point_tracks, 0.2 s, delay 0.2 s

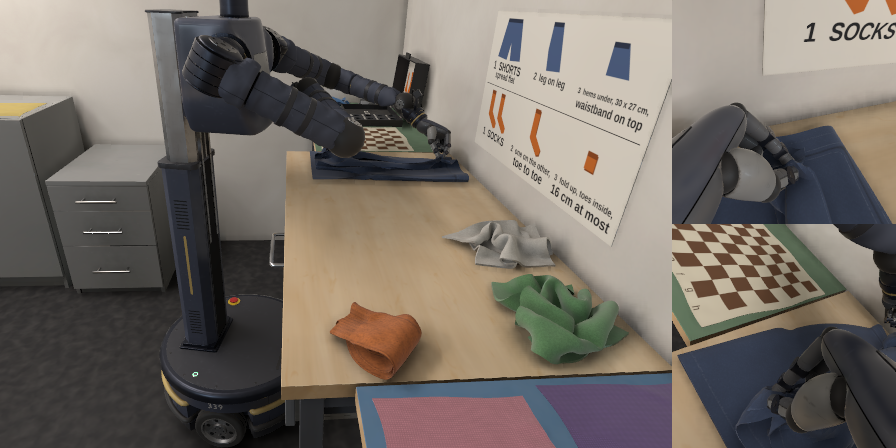R -25 -267 1464, -10 81 58, 81 -27 52, 0, tips 16 36 124, 17 50 125, 7 45 63, -10 43 56, -22 42 51. L 337 -221 1432, 1 96 -28, -100 -1 -6, 0, tips 16 -41 124, 17 -56 125, 6 -45 62, -10 -43 56, -22 -42 51. Base. Camera 624, 4 -89 -45
0: (330.9, 107.3, 1.394)
1: (324.9, 142.7, 1.459)
2: (329.8, 141.6, 1.469)
3: (0.016, 0.036, 0.124)
4: (0.017, 0.050, 0.125)
5: (0.007, 0.045, 0.063)
6: (-0.010, 0.043, 0.056)
7: (-0.022, 0.042, 0.051)
10: (436.9, 121.1, 1.465)
11: (436.4, 154.4, 1.431)
12: (442.5, 154.6, 1.433)
13: (0.016, -0.041, 0.124)
14: (0.017, -0.056, 0.125)
15: (0.006, -0.045, 0.062)
16: (-0.010, -0.043, 0.056)
17: (-0.022, -0.042, 0.051)
base: (0.000, 0.000, 0.000)

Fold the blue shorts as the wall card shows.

0: (330.2, 116.9, 1.423)
1: (323.8, 151.6, 1.485)
2: (329.0, 150.9, 1.494)
3: (0.019, 0.065, 0.111)
4: (0.023, 0.021, 0.109)
6: (-0.010, 0.042, 0.056)
7: (-0.021, 0.041, 0.051)
10: (434.7, 127.2, 1.487)
11: (434.7, 159.5, 1.448)
12: (440.7, 159.7, 1.449)
13: (0.018, -0.070, 0.110)
14: (0.021, -0.031, 0.112)
15: (0.006, -0.045, 0.063)
16: (-0.010, -0.042, 0.056)
17: (-0.021, -0.042, 0.051)
